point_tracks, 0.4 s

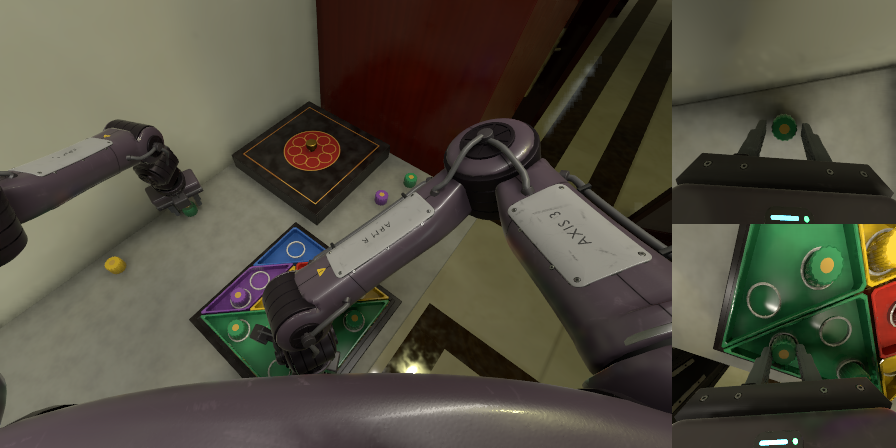R -40 277 598, 0 55 84, 22 -82 53, 35. L -400 -49 824, -15 35 93, 82 -48 31, 50. Base. Camera 1498, 0 -55 -84
0: (310.8, 353.3, 0.498)
1: (311.0, 380.3, 0.584)
2: (318.1, 350.5, 0.613)
10: (170.6, 184.1, 0.713)
11: (198.6, 199.0, 0.835)
12: (173.5, 211.0, 0.813)
base: (0.000, 0.000, 0.000)

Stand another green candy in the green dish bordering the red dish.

0: (310.9, 353.3, 0.498)
1: (310.0, 384.7, 0.580)
2: (319.1, 346.7, 0.617)
10: (170.7, 184.5, 0.713)
11: (195.6, 200.7, 0.832)
12: (176.6, 209.7, 0.816)
